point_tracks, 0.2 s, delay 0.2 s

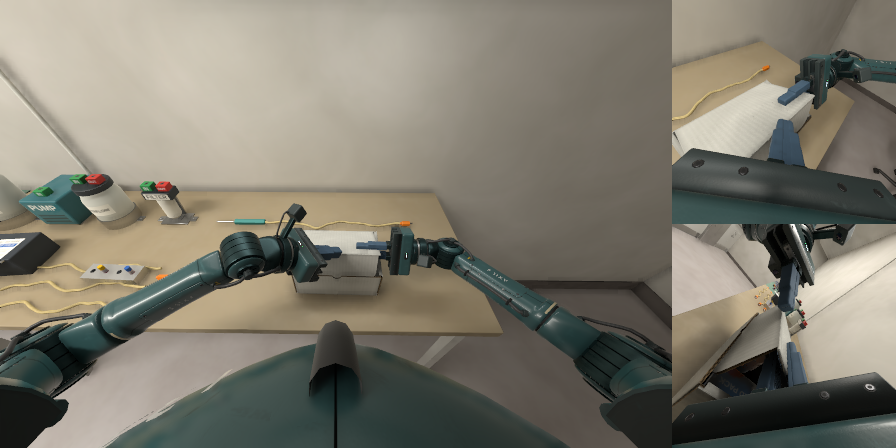R 62 64 562, -99 -3 9, 0 -94 -34, 10. L -2 65 509, 71 7 70, 53 60 -60, 0. Base. Head 0 45. Camera 588, 0 -71 -70
0: (409.0, 250.6, 0.550)
1: (359.6, 253.8, 0.567)
2: (360.1, 243.1, 0.557)
10: (288.7, 252.8, 0.426)
11: (336.3, 254.5, 0.503)
12: (331.7, 248.6, 0.515)
base: (0.000, 0.000, 0.000)
head: (-0.001, 0.781)

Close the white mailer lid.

0: (409.0, 250.9, 0.551)
1: (359.7, 253.6, 0.566)
2: (360.1, 243.9, 0.557)
10: (286.1, 239.0, 0.457)
11: (331.0, 244.7, 0.535)
12: (326.9, 239.3, 0.547)
head: (-0.003, 0.781)
